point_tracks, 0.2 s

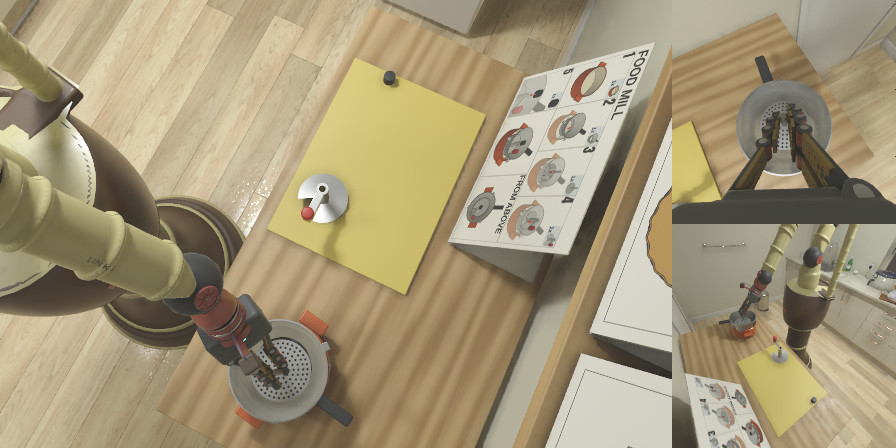R -103 248 904, 31 61 73, -80 58 -14, 11. Camera 1988, 0 -21 -98
0: (243.0, 337.4, 0.817)
1: (281.6, 363.9, 0.906)
2: (266.7, 375.3, 0.902)

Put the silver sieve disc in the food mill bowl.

0: (245.5, 336.9, 0.834)
1: (280.8, 364.9, 0.922)
2: (271.4, 372.1, 0.920)
